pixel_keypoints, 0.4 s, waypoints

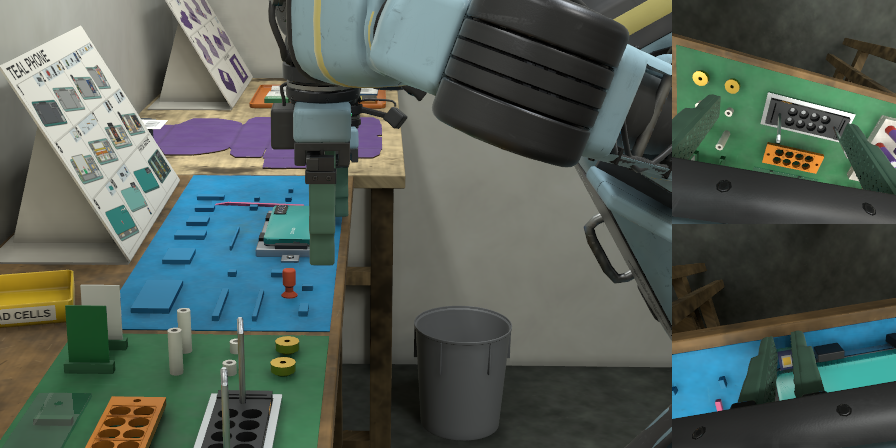R 7 -25 1621, 2 98 19, 6 19 -98, 15. L -12 5 988, 0 95 30, 0 30 -95, 110. Base. Camera 477, 0 -96 -29

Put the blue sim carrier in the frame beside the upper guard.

R498353500500470499500476501 L486311500 B500500500
